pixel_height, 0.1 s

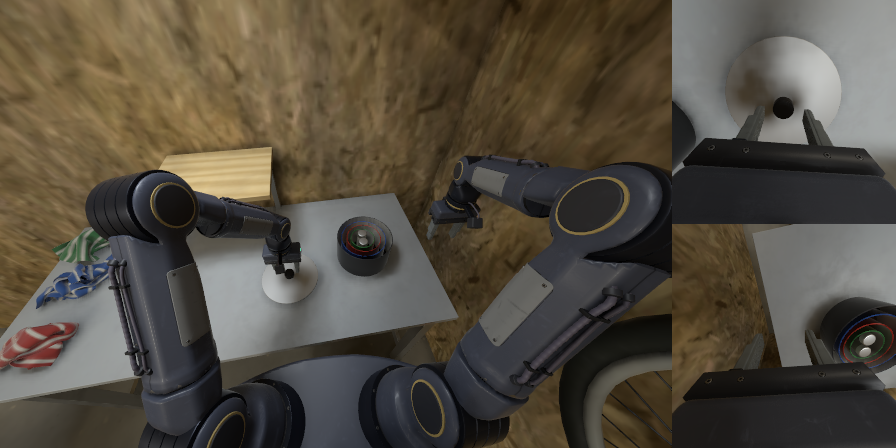R 316 522 427, 1 100 0, -100 1 -9, 59. L -165 674 395, 0 100 0, -100 0 -9, 55. Base. Head -5 48. Camera 733, 0 75 67, 100 0 0

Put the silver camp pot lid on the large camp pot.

R440233212 L287269054500500500495 B500500500
